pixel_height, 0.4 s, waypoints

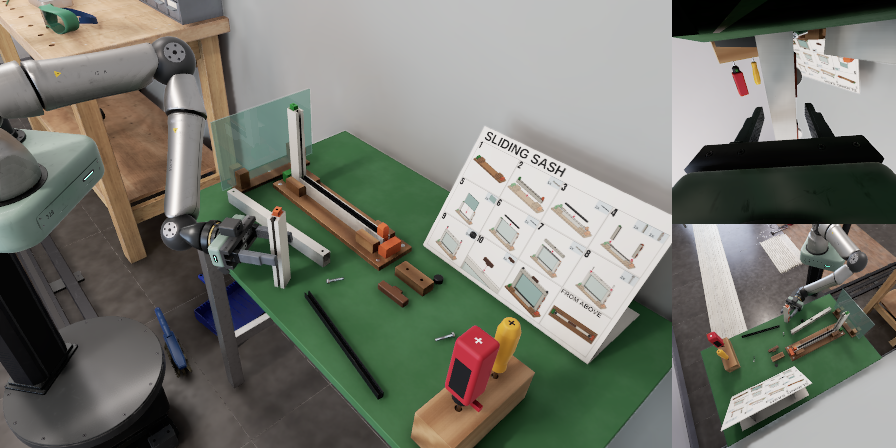R -110 650 722, 93 -11 -34, 34 -1 94, 59. Base. Camera 742, 0 63 77, 100 0 0

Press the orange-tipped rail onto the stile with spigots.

R280243102516500546500 B500500500
